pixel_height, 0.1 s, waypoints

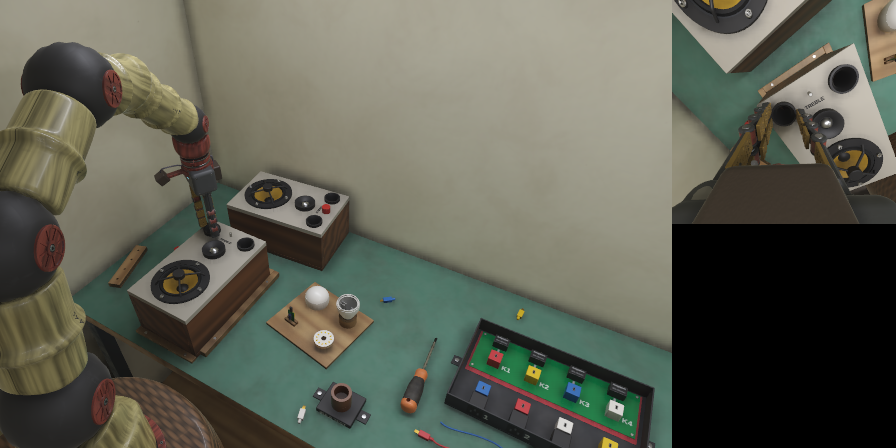R -309 799 936, 0 100 2, 50 1 -87, 40. Base. Camera 954, 0 65 76, 100 0 0

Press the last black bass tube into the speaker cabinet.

R210227142499500500488 B500500500
